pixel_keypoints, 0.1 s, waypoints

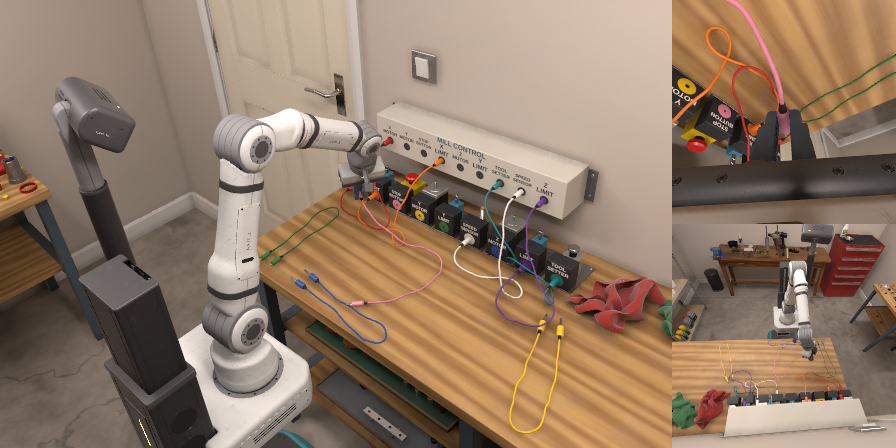R 65 -80 1685, 0 54 84, -97 20 -13, 11. Base. Camera 1110, -9 -80 -59

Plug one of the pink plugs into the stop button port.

R525402504530443503522444506 B500500500
